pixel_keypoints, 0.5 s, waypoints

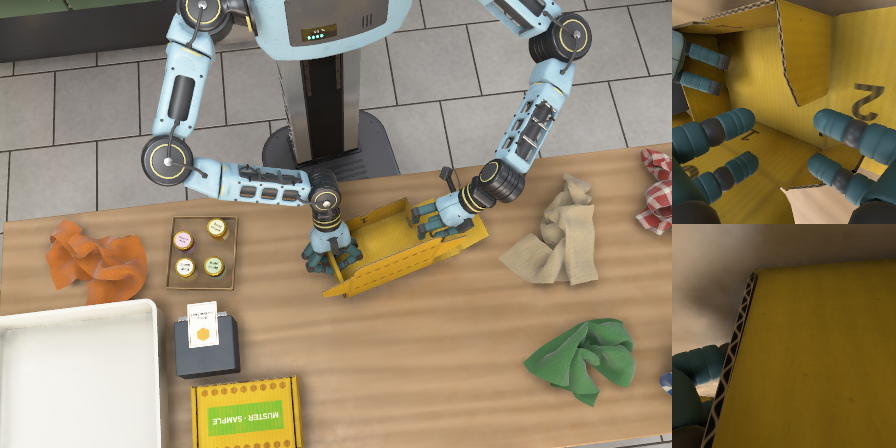R -3 99 1453, 11 75 66, 96 -24 12, 3, tips 19 -14 108, 19 6 102, -19 8 105, -19 -12 108. L 184 15 1411, -60 44 66, 74 -1 67, 36, tips 18 26 111, 19 -26 111, -19 -26 111, -19 25 110. Base. Camera 1411, -2 -33 -94

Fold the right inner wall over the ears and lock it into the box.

R489507504494568504501565503t500509494i500497499m500492493r500513489 L671445486643483495623485497t500501500i500500500m500500500r500502502 B500500500
